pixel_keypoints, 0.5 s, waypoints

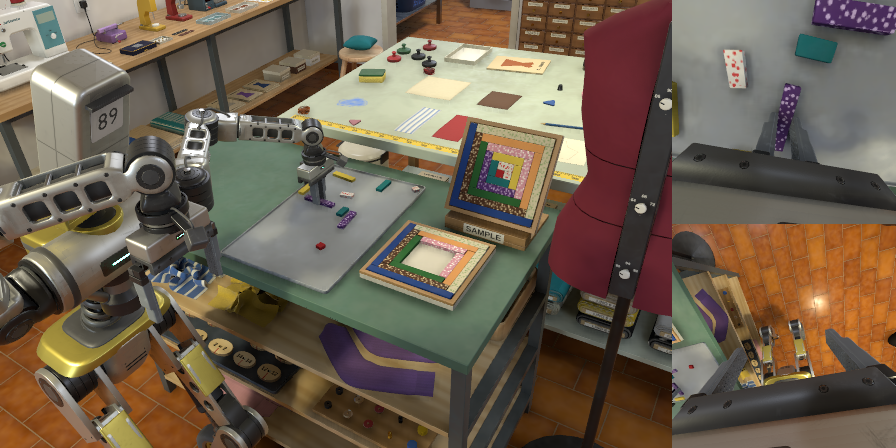R -221 96 886, 8 82 56, -57 50 -65, 110. L -48 -75 1733, 8 82 56, -58 50 -65, 18. Base. Camera 927, -8 -82 -56

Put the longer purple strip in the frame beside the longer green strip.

R331496500 L478397493480454497484450491 B500500500
